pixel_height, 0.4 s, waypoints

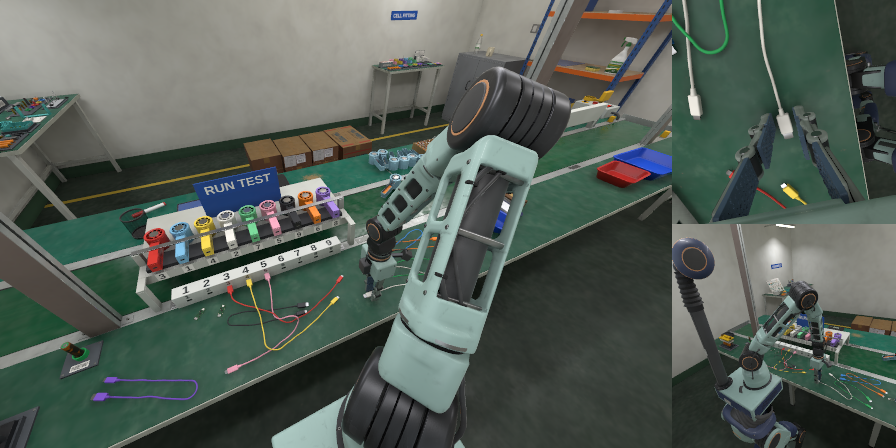R 116 695 449, -1 100 0, 37 1 -93, 27. Base. Camera 718, 0 67 74, 100 0 0

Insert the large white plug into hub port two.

R371290023500501500478 B500500500
